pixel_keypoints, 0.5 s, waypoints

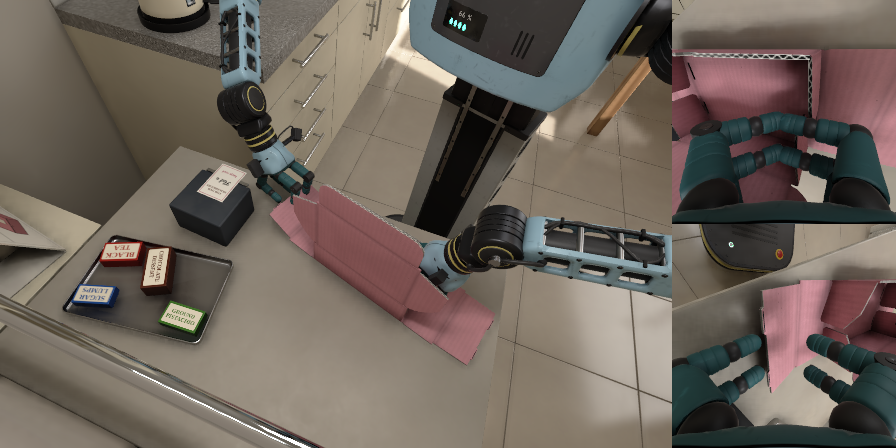R -89 -52 802, 38 77 51, 69 14 -71, 40, tips 19 -28 112, 19 28 112, -19 28 112, -19 -28 112. L 143 105 698, -37 39 84, 70 71 -2, 0, tips 18 3 105, 19 -6 109, -19 -6 109, -19 3 105. Base. Camera 666, 5 -58 -81

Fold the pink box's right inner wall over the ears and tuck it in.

R447409492465480488480483493t500500500i500501500m500500500r500500500 L615555507580591506570576506t500491493i500519481m500518481r500485487 B500500500
